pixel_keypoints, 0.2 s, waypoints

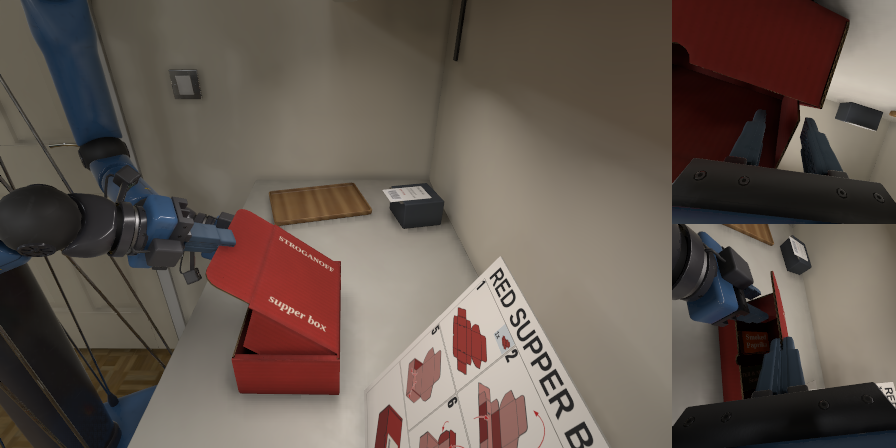R -171 25 561, 68 13 72, 58 -69 -43, 2. L -118 56 702, 94 29 20, -8 -38 92, 44. Base. Camera 518, -1 -86 -51

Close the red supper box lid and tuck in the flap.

R305510500386529499390518502 L368511499432528497428550497 B500500500
